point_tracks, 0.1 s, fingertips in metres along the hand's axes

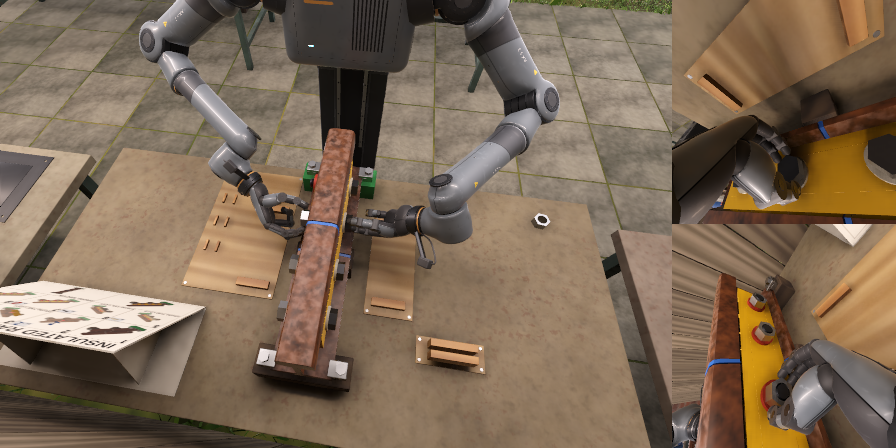R -81 -16 802, 99 13 -7, -12 98 16, 39, tips 17 19 123, 26 75 124, 6 74 125, -13 40 66. L 43 -1 793, -99 -13 8, -7 -11 -99, 38, tips 17 -19 124, 26 -74 125, 6 -73 125, -13 -40 66. Base. Camera 795, 0 -51 -86
0: (251.1, 209.9, 0.811)
1: (301.8, 204.0, 0.798)
2: (299.3, 228.6, 0.807)
3 thumb: (0.017, 0.019, 0.123)
4 index: (0.026, 0.075, 0.124)
5 middle: (0.006, 0.074, 0.125)
6 ring: (-0.013, 0.040, 0.066)
10: (405.2, 229.4, 0.784)
11: (353.2, 221.1, 0.765)
12: (353.6, 223.9, 0.822)
13 thumb: (0.017, -0.019, 0.124)
14 index: (0.026, -0.074, 0.125)
15 middle: (0.006, -0.073, 0.125)
16 ring: (-0.013, -0.040, 0.066)
base: (0.000, 0.000, 0.000)

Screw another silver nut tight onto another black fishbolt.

0: (251.3, 210.0, 0.811)
1: (301.8, 205.7, 0.797)
2: (299.7, 227.4, 0.807)
3 thumb: (0.017, 0.022, 0.123)
4 index: (0.026, 0.071, 0.124)
5 middle: (0.006, 0.069, 0.125)
10: (404.2, 229.1, 0.784)
11: (352.3, 221.0, 0.769)
12: (352.6, 224.0, 0.818)
13 thumb: (0.017, -0.021, 0.124)
14 index: (0.025, -0.068, 0.125)
15 middle: (0.006, -0.067, 0.125)
